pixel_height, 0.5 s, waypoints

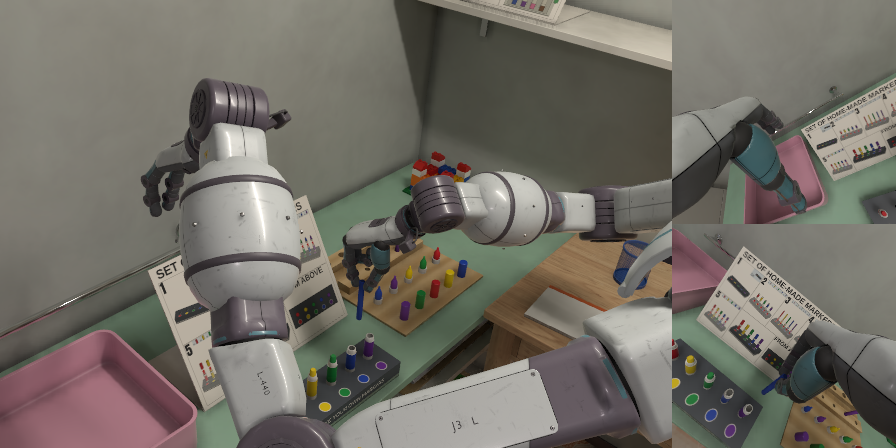R 101 835 1098, -3 100 3, -83 -4 55, 0, tips 21 45 153, 24 72 155, 9 56 79. L -192 585 908, 0 100 0, 77 0 -64, 119, tips 22 14 152, 30 -130 154, 6 -130 154. Base. Camera 1050, 3 54 84, 100 -6 0

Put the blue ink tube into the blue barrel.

R355300218499499500500t501508498i501491497m500500500 L192218465 B500500500
